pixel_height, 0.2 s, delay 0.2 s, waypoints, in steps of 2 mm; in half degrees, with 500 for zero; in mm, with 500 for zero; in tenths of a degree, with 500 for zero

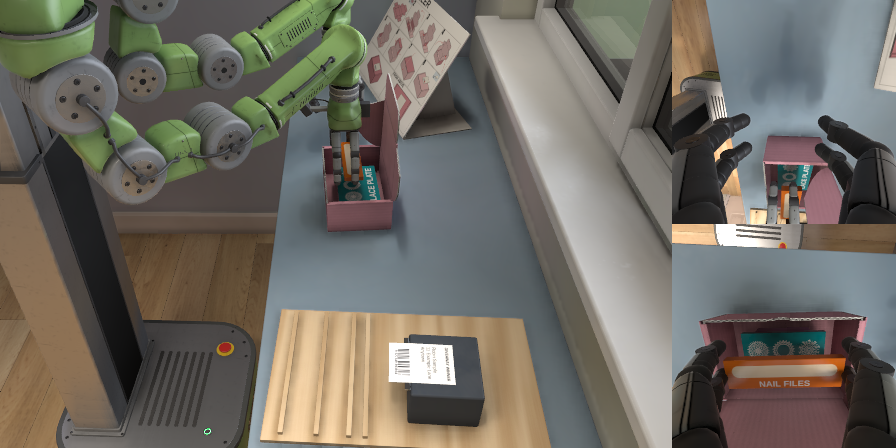R 13 773 1157, 0 100 -1, -6 1 100, 126, tips 18 -73 147, 18 73 147, -18 75 146, -18 -75 146. L -4 760 1373, 1 98 -21, 100 0 7, 75, tips 18 46 147, 18 -46 146, -18 -46 146, -18 46 147. Base. Camera 1623, 0 64 77, 100 0 0

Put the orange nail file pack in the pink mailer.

R343158425501500500500t500501499i500500499m500475506r500525506 L335104432500500500499t500500499i500500500m500500500r500500499 B500500500
